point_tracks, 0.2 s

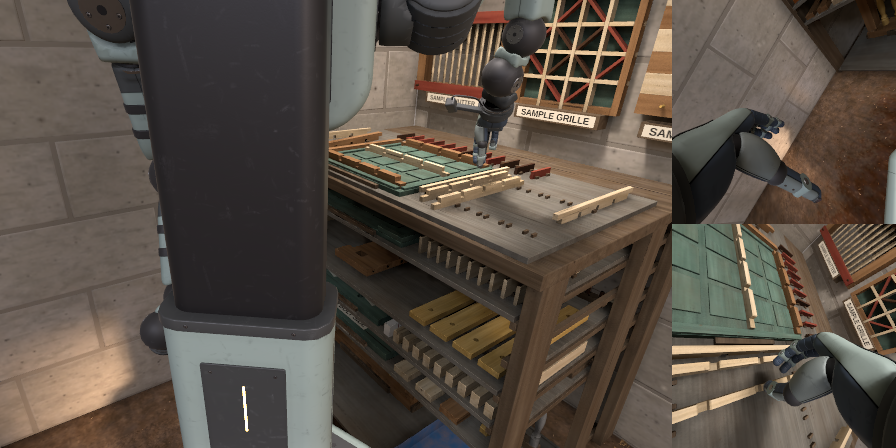R 311 -138 909, -1 93 38, 28 -36 89, 21, tips 12 23 104, 20 56 106, 5 56 105, -8 34 56. L -350 304 932, -5 89 46, 34 45 -82, 81, tips 13 10 103, 18 -89 104, 3 -89 105, -11 -90 102. Base. Camera 1150, 3 -92 -40
0: (486.8, 102.0, 0.864)
1: (478.9, 161.5, 0.891)
2: (478.4, 157.2, 0.928)
3: (0.012, 0.023, 0.104)
4: (0.020, 0.056, 0.106)
5: (0.005, 0.056, 0.105)
6: (-0.008, 0.034, 0.056)
10: (170.4, 317.6, 0.877)
11: (178.1, 376.9, 0.891)
12: (176.7, 344.2, 0.974)
13: (0.013, 0.010, 0.103)
14: (0.018, -0.089, 0.104)
15: (0.003, -0.089, 0.105)
16: (-0.011, -0.090, 0.102)
base: (0.000, 0.000, 0.000)

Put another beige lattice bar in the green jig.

0: (486.7, 102.6, 0.860)
1: (480.6, 162.4, 0.887)
2: (476.7, 157.9, 0.925)
3: (0.012, 0.022, 0.104)
4: (0.020, 0.057, 0.106)
6: (-0.008, 0.034, 0.055)
